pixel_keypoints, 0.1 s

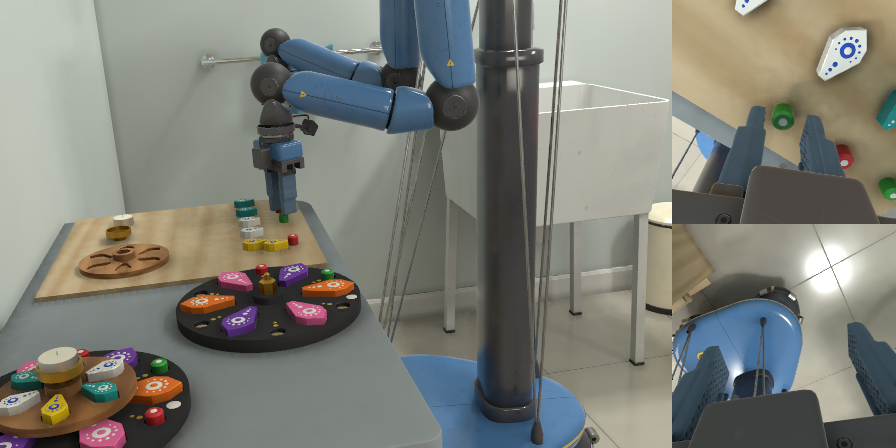R -132 -223 1848, 6 95 30, 14 -30 94, 94. L -99 -35 1367, 7 95 30, -61 -20 77, 30. Base. Camera 1207, -6 -95 -30

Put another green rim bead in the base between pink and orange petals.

R443295500 L440385502439475502454482502 B500500500
